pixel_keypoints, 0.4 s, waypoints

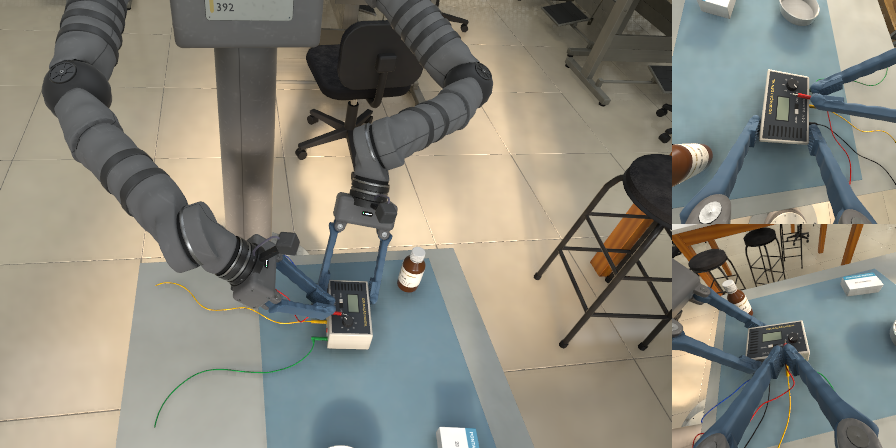R -19 132 817, 70 46 54, 5 73 -69, 0. L 20 113 879, -20 96 18, -97 -18 -14, 71. Camera 743, 11 -69 -72

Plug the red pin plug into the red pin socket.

R432575502488609507490634497 L525497500488591500534602499
